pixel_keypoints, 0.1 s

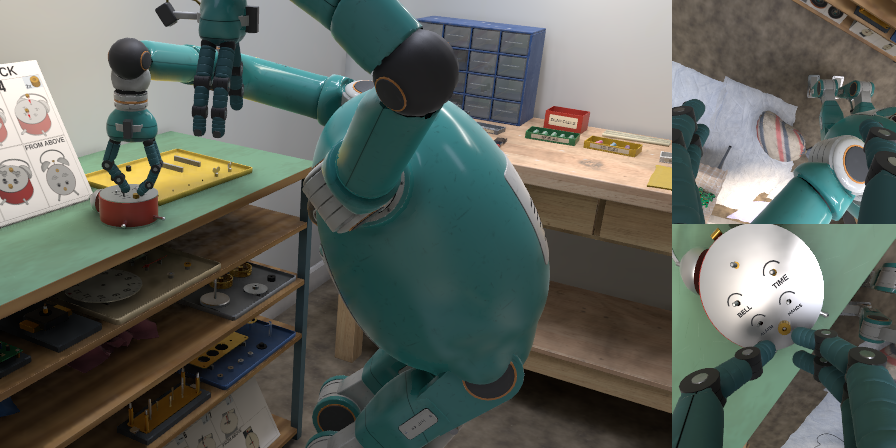R -376 -72 1468, -6 93 36, 100 3 8, 13, tips 0 -16 146, 12 14 146, -12 15 147. L -143 -144 1005, -6 93 36, 11 -35 93, 126, tips 0 75 145, 12 -74 147, -12 -74 147. Base. Camera 559, 6 -93 -36

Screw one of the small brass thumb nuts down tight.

R296347499288441498310441501t500500500i500500500m500500500 L388187500 B500500500
